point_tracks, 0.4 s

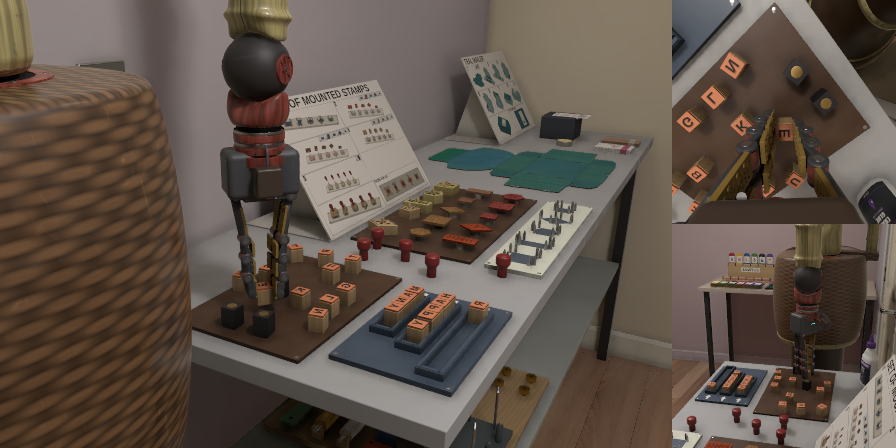R -97 75 869, -1 95 32, -94 10 -34, 19. Camera 395, 1 -95 -32
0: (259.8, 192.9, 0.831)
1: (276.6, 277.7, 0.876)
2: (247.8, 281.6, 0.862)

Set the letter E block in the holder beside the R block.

0: (287.0, 171.9, 0.813)
1: (299.0, 259.2, 0.859)
2: (277.6, 263.8, 0.843)
